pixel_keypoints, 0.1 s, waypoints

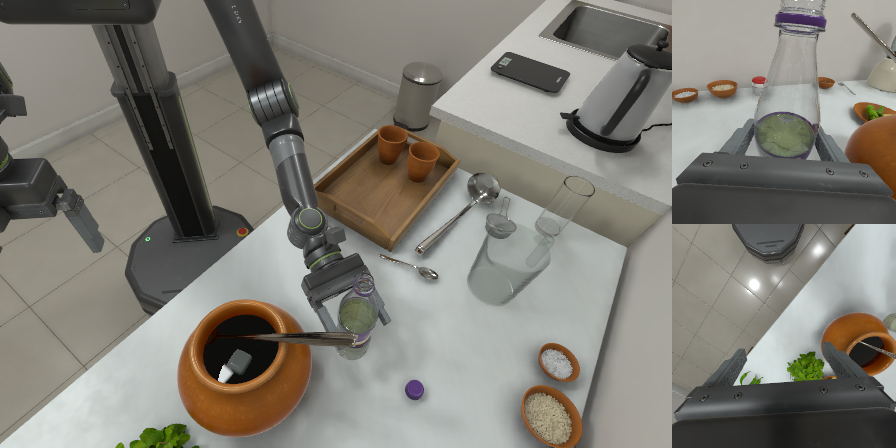R -367 26 467, -6 64 76, 99 -7 14, 110. L 44 178 627, 47 82 -32, -86 35 -37, 80. Camera 692, 6 -64 -76

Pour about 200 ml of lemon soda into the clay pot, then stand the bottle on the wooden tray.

R147423500152536500264524500 L492564500500676501549636500
